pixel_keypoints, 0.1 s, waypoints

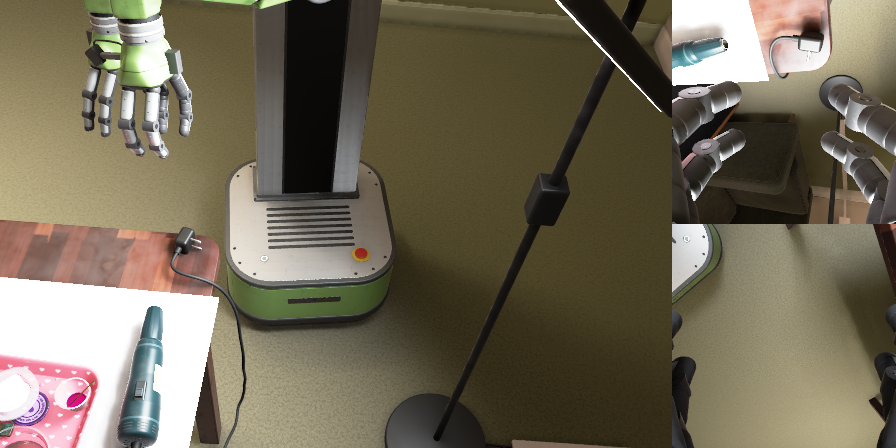R -371 -207 1234, -2 77 64, -48 56 -68, 126, tips 18 -74 147, 18 74 147, -18 74 147, -18 -74 147. L -259 -129 1034, 3 83 55, 25 -54 80, 55, tips 18 36 147, 18 -35 147, -18 -36 147, -18 35 147. Camera 1712, 7 -64 -77

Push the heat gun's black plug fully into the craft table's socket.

R284261528321324525267379527 L316288533339383528319415533t500500500i500500500m500500500r500500500
